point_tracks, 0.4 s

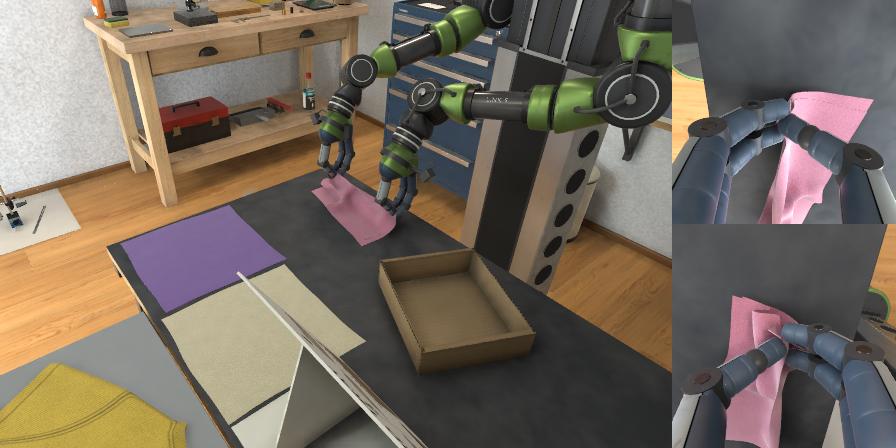R -2 -127 1164, -2 82 57, 69 -40 60, 0, tips 0 -6 142, 12 7 144, -12 7 144. L 125 -31 1030, -2 82 57, -79 33 -51, 0, tips 0 4 141, 12 -4 144, -12 -6 144. Base. Camera 617, 1 -82 -58
0: (335.0, 124.2, 1.096)
1: (331.3, 172.0, 1.158)
2: (337.0, 169.2, 1.170)
3: (0.000, -0.006, 0.142)
4: (0.012, 0.007, 0.144)
5: (-0.012, 0.007, 0.144)
10: (398.4, 158.3, 0.962)
11: (389.6, 210.0, 1.025)
12: (396.4, 207.1, 1.035)
13: (0.000, 0.004, 0.141)
14: (0.012, -0.004, 0.144)
15: (-0.012, -0.006, 0.144)
base: (0.000, 0.000, 0.000)

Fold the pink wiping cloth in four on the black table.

0: (338.5, 130.5, 1.109)
1: (336.1, 176.6, 1.176)
2: (341.8, 173.4, 1.187)
3: (0.000, 0.015, 0.128)
4: (0.012, -0.009, 0.135)
5: (-0.012, -0.011, 0.135)
10: (401.1, 165.0, 0.976)
11: (394.4, 214.8, 1.042)
12: (401.1, 211.4, 1.051)
13: (0.000, -0.015, 0.129)
14: (0.012, 0.012, 0.135)
15: (-0.012, 0.012, 0.135)
